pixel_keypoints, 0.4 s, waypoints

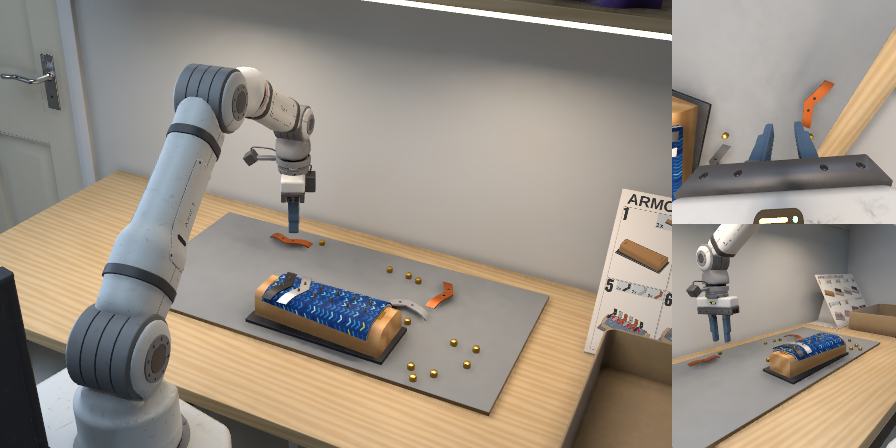R -88 -3 1708, -2 89 46, -1 -46 89, 29. Camera 896, 1 -88 -47

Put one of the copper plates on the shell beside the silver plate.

R457431531456515531459499530
